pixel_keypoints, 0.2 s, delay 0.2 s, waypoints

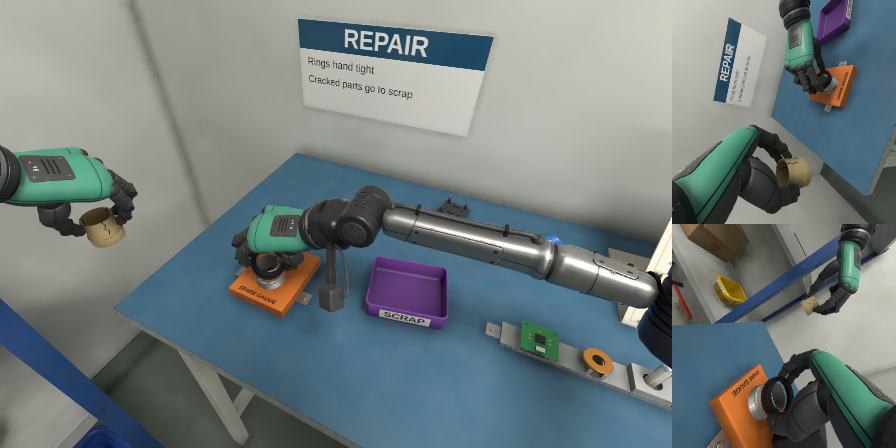R -113 61 552, -23 43 87, -96 -24 -13, 50, tips 15 13 125, 24 78 125, 6 78 126, -10 42 56, -22 42 51. L -326 -5 456, -32 42 85, -75 44 -50, 34, tips 16 -20 124, 24 -69 126, 6 -70 126, -10 -43 56, -22 -42 51. Base. Head 1 32. Camera 479, 0 -75 -66

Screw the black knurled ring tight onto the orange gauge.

R426501516445558503413549514t502533492i498483497m499482494r500499501l501500500 L232421498248502508280484491t501484497i499508498m499509497r500500500l501501501 B500500500 E505501
